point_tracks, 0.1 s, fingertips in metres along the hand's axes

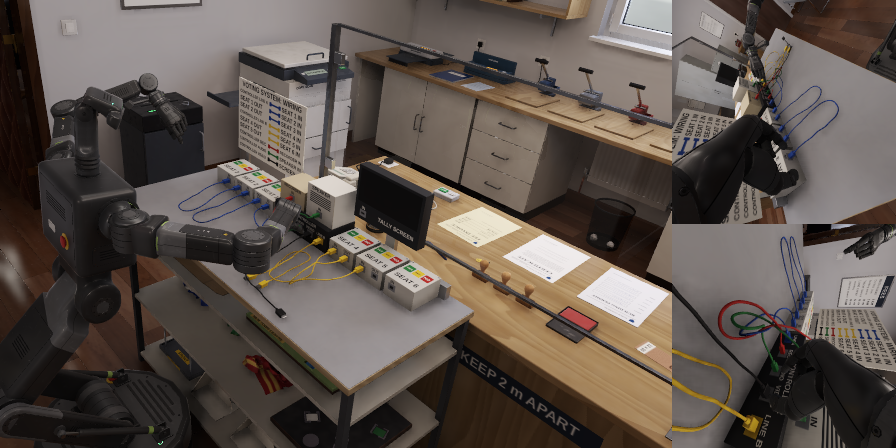R -136 12 1983, 46 41 79, -67 -41 61, 22, tips 15 21 124, 15 73 125, 6 43 74, -10 40 66, -21 39 61. L -605 -325 2230, 17 72 67, -67 -42 61, 20, tips 15 -22 125, 15 -71 126, 6 -43 74, -10 -40 66, -21 -39 59. Base. Camera 1941, 9 -87 -49
0: (275.7, 211.3, 1.889)
1: (298.7, 229.0, 1.970)
2: (291.0, 223.9, 1.996)
3 thumb: (0.015, 0.021, 0.124)
4 index: (0.015, 0.073, 0.125)
5 middle: (0.006, 0.043, 0.074)
6 ring: (-0.010, 0.040, 0.066)
7 little: (-0.021, 0.039, 0.061)
10: (164.6, 111.0, 2.149)
11: (173.5, 136.0, 2.242)
12: (178.8, 139.4, 2.217)
13 thumb: (0.015, -0.022, 0.125)
14 index: (0.015, -0.071, 0.126)
15 middle: (0.006, -0.043, 0.074)
16 ring: (-0.010, -0.040, 0.066)
17 little: (-0.021, -0.039, 0.059)
base: (0.000, 0.000, 0.000)

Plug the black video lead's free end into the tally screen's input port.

0: (274.6, 210.3, 1.883)
1: (297.7, 228.1, 1.965)
2: (289.9, 223.0, 1.990)
4 index: (0.015, 0.072, 0.125)
7 little: (-0.021, 0.039, 0.060)
10: (164.7, 111.0, 2.149)
11: (173.5, 136.0, 2.242)
12: (178.9, 139.5, 2.217)
13 thumb: (0.015, -0.022, 0.124)
14 index: (0.015, -0.070, 0.126)
